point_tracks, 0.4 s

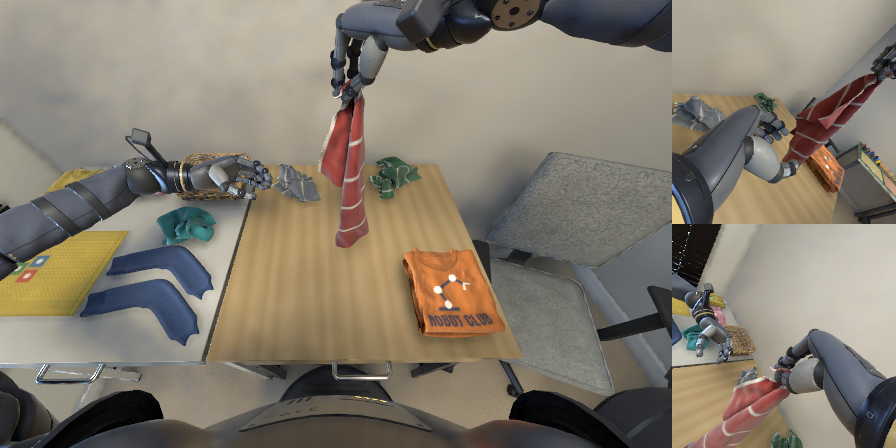R 11 -204 355, -31 33 89, -66 -75 5, 0, tips 15 39 125, 21 51 126, 7 51 126, -13 47 122, -28 49 110. L -168 -82 508, 87 49 -1, -41 72 -56, 41, tips 15 -19 124, 21 -75 125, 4 -75 125, -12 -76 122, -28 -77 110. Base. Head 0 52. Camera 1407, 0 -61 -79
0: (379.7, -6.7, 0.247)
1: (346.4, 93.4, 0.354)
2: (337.8, 84.0, 0.355)
3: (0.015, 0.039, 0.125)
4: (0.021, 0.051, 0.126)
5: (0.007, 0.051, 0.126)
6: (-0.013, 0.047, 0.122)
7: (-0.028, 0.049, 0.110)
10: (210.3, 158.6, 0.509)
11: (249.3, 194.3, 0.490)
12: (266.1, 176.6, 0.525)
13: (0.015, -0.019, 0.124)
14: (0.021, -0.075, 0.125)
15: (0.004, -0.075, 0.125)
16: (-0.012, -0.076, 0.122)
17: (-0.028, -0.077, 0.110)
base: (0.000, 0.000, 0.000)
head: (0.001, 0.909)

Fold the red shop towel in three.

0: (380.1, -6.8, 0.247)
1: (346.6, 93.3, 0.354)
2: (338.0, 83.8, 0.355)
3: (0.020, 0.077, 0.103)
4: (0.019, 0.029, 0.115)
5: (0.005, 0.038, 0.119)
10: (228.8, 149.8, 0.511)
11: (266.8, 181.3, 0.479)
12: (283.6, 164.1, 0.513)
13: (0.015, -0.018, 0.124)
15: (0.004, -0.074, 0.125)
head: (-0.001, 0.908)
